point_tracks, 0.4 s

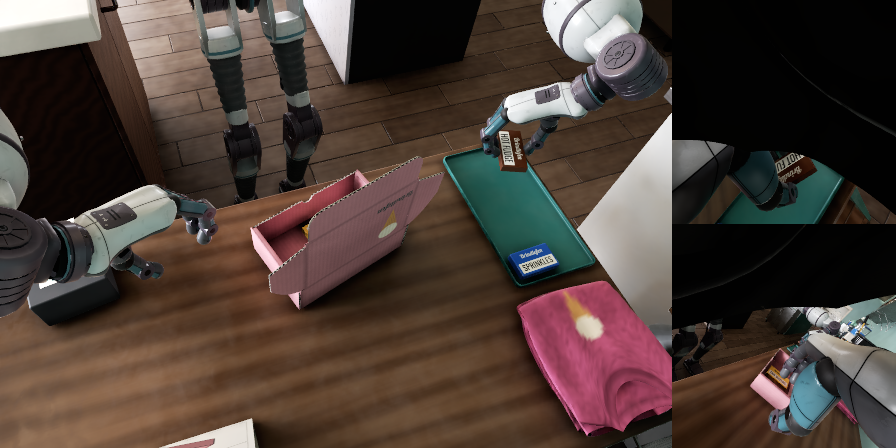R -225 34 717, 17 41 90, 69 -70 19, 56, tips 21 20 153, 30 96 155, 6 96 155. L 348 -156 1020, -4 55 83, 100 9 -1, 45, tips 21 -24 153, 30 -90 155, 5 -90 154. Base. Camera 835, 4 -55 -84
0: (127.7, 209.6, 0.610)
1: (153.0, 266.7, 0.710)
2: (193.7, 227.9, 0.724)
3: (0.021, 0.020, 0.153)
4: (0.030, 0.096, 0.155)
5: (0.006, 0.096, 0.155)
10: (532.8, 98.6, 0.920)
11: (527.4, 145.7, 1.020)
12: (494.4, 142.7, 1.020)
13: (0.021, -0.024, 0.153)
14: (0.030, -0.090, 0.155)
15: (0.005, -0.090, 0.154)
base: (0.000, 0.000, 0.000)

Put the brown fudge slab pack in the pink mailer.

0: (127.9, 210.2, 0.611)
1: (153.1, 266.9, 0.711)
2: (193.6, 228.3, 0.726)
3: (0.021, 0.020, 0.154)
4: (0.030, 0.096, 0.154)
10: (521.0, 78.4, 0.862)
11: (511.4, 127.7, 0.965)
12: (485.6, 129.8, 0.959)
13: (0.022, -0.035, 0.151)
14: (0.030, -0.081, 0.153)
15: (0.006, -0.086, 0.153)
